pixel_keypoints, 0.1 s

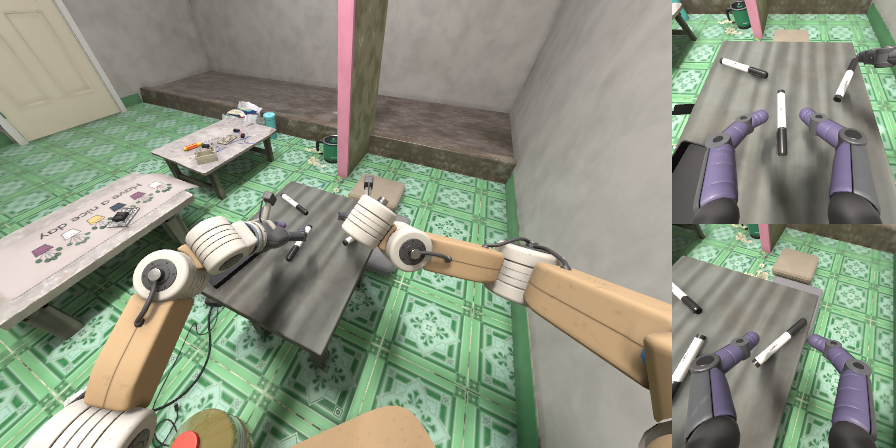R 75 -16 609, 10 -6 99, 99 10 -9, 57, tips 0 -37 146, 0 37 146. L -110 11 582, 29 -9 95, 93 25 -26, 36, tips 0 26 146, 0 -26 146. Camera 939, 0 -71 -70

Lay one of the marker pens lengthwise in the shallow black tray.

R528503531511496525543500524t500499500i500500500 L428525531467518524445509526i500500500
